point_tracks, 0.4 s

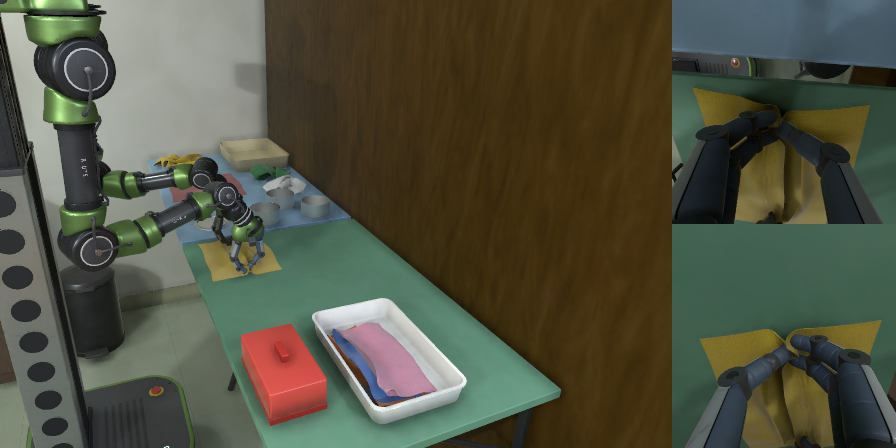R -248 122 1469, -4 92 40, -92 12 -38, 0, tips 0 1 143, 12 15 144, -12 12 146. L -331 49 1629, -4 92 39, 92 -12 38, 0, tips 0 -1 143, 12 -16 144, -12 -11 146. Base. Camera 1523, 3 -92 -40
0: (246.9, 227.2, 1.421)
1: (251.4, 265.2, 1.472)
2: (244.5, 266.3, 1.465)
3: (0.000, 0.001, 0.143)
4: (0.012, 0.015, 0.144)
5: (-0.012, 0.012, 0.146)
10: (228.5, 202.8, 1.582)
11: (233.1, 238.0, 1.633)
12: (226.8, 238.8, 1.625)
13: (0.000, -0.001, 0.143)
14: (0.012, -0.016, 0.144)
15: (-0.012, -0.011, 0.146)
base: (0.000, 0.000, 0.000)

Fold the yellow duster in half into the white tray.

0: (246.7, 220.6, 1.413)
1: (251.1, 259.0, 1.464)
2: (244.2, 260.0, 1.457)
3: (0.000, 0.016, 0.133)
4: (0.012, 0.011, 0.141)
5: (-0.012, -0.006, 0.139)
10: (228.5, 197.4, 1.575)
11: (233.2, 232.8, 1.626)
12: (226.9, 233.7, 1.619)
13: (0.000, -0.016, 0.133)
14: (0.012, -0.011, 0.141)
15: (-0.012, 0.009, 0.138)
